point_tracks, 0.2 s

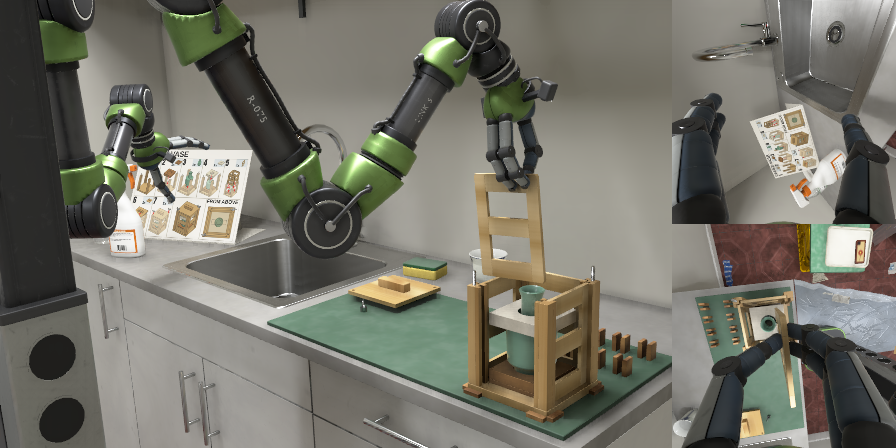R 273 -67 1098, 15 99 -4, -76 9 -64, 0, tips 0 -8 144, 12 9 146, -12 9 146. L -360 -128 1784, 53 35 77, -50 87 -5, 126, tips 0 75 145, 12 -74 147, -12 -74 147. Base. Camera 559, -5 -97 -23
0: (507.5, 97.8, 1.103)
1: (524.1, 177.3, 1.105)
2: (515.9, 178.0, 1.092)
3: (0.000, -0.008, 0.144)
4: (0.012, 0.009, 0.146)
5: (-0.012, 0.009, 0.146)
10: (148.5, 148.4, 1.692)
11: (169.3, 196.0, 1.781)
12: (200.3, 143.5, 1.788)
13: (0.000, 0.075, 0.145)
14: (0.012, -0.074, 0.147)
15: (-0.012, -0.074, 0.147)
base: (0.000, 0.000, 0.000)

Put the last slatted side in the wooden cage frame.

0: (507.4, 98.1, 1.093)
1: (524.2, 178.4, 1.095)
2: (515.9, 179.1, 1.082)
3: (0.000, 0.017, 0.129)
4: (0.012, -0.013, 0.135)
5: (-0.012, -0.014, 0.134)
10: (148.6, 148.4, 1.692)
11: (169.3, 196.0, 1.781)
12: (200.3, 143.5, 1.788)
